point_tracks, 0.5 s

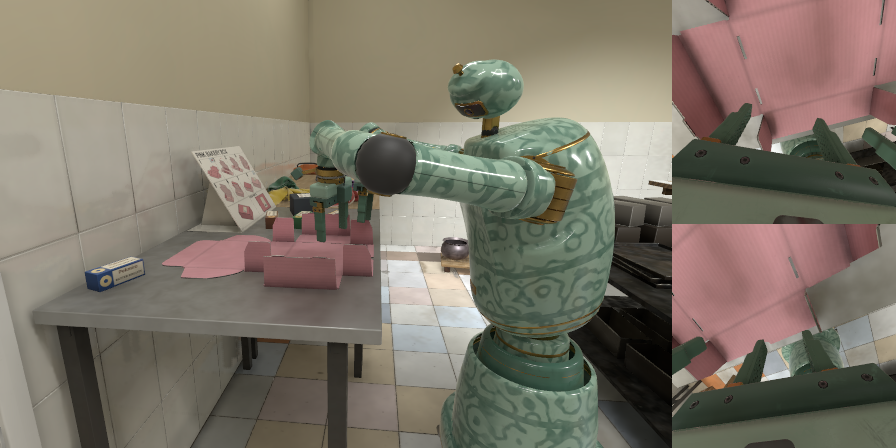R 78 -20 1026, -9 98 17, 34 -13 93, 50. L -8 14 887, 2 94 35, 53 -31 79, 86. Base. Camera 1131, 0 -97 -25
0: (367.7, 172.4, 1.006)
1: (359.8, 217.4, 0.994)
2: (366.6, 214.5, 1.059)
10: (330.4, 179.9, 0.845)
11: (343.0, 222.1, 0.929)
12: (319.1, 236.3, 0.845)
base: (0.000, 0.000, 0.000)

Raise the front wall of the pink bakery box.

0: (380.8, 175.9, 0.962)
1: (366.4, 221.8, 0.973)
2: (386.8, 219.6, 1.011)
10: (301.6, 179.7, 0.852)
11: (327.6, 224.6, 0.911)
12: (282.7, 233.3, 0.868)
